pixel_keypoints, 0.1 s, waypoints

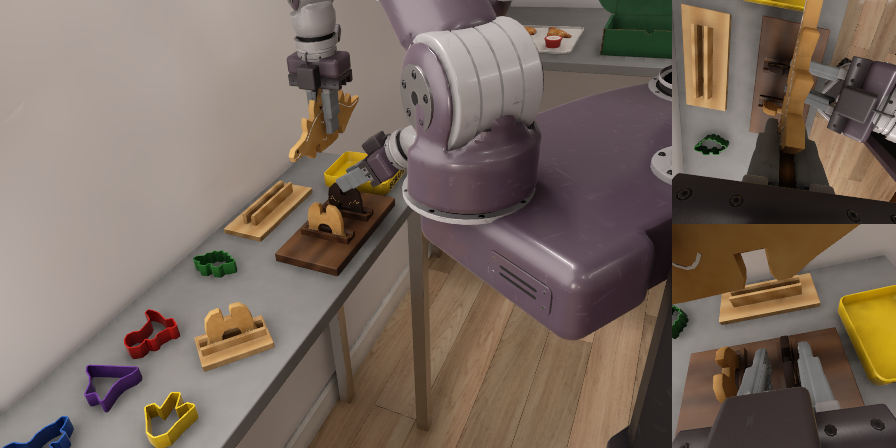R 26 -86 1103, -65 30 70, 49 -53 69, 30. L -18 -173 1015, 10 83 55, 88 19 -44, 15. Base. Camera 630, -10 -83 -54

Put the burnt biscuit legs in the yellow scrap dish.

R553399513505454514518435514 L481247500497351502481348499 B500500500
